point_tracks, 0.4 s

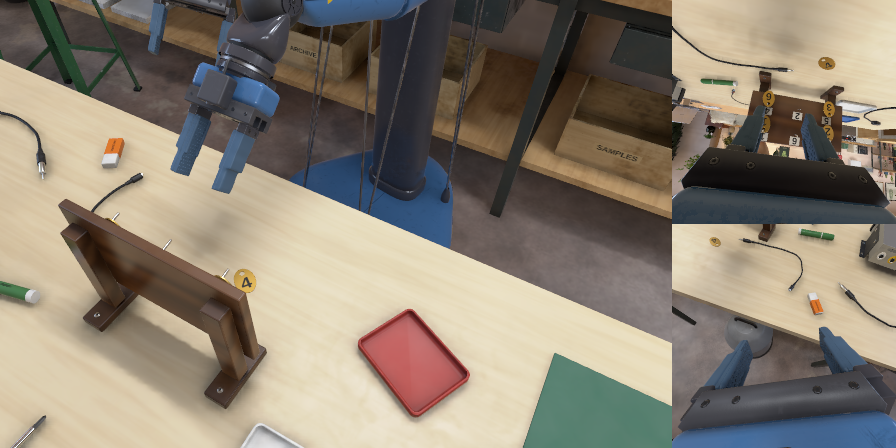R -239 -273 844, -22 97 10, -97 -21 -14, 94. L -161 -62 636, -38 92 5, 87 38 -32, 53. Base. Camera 574, 0 -65 -76
0: (201.2, -22.9, 0.832)
1: (222.0, 61.8, 0.852)
2: (150.6, 44.1, 0.836)
10: (239.2, 79.5, 0.630)
11: (226.2, 182.7, 0.624)
12: (179.0, 162.1, 0.647)
base: (0.000, 0.000, 0.000)

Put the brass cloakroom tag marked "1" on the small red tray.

0: (201.5, -23.2, 0.832)
1: (222.3, 61.5, 0.852)
2: (150.9, 43.7, 0.836)
10: (191.6, 104.9, 0.615)
11: (173.1, 209.3, 0.608)
12: (132.1, 189.2, 0.629)
